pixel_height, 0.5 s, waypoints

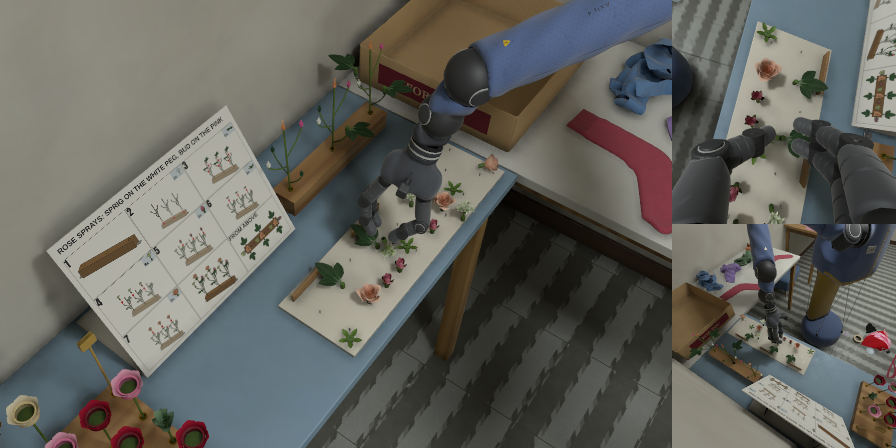R 91 1082 845, -32 93 -19, -87 -20 46, 21, tips 0 -22 176, 15 21 178, -15 21 178. Base. Camera 1183, 0 78 62, 100 0 0

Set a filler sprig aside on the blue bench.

R383229095500500500501t500500500i500500500m500500500 B500500500
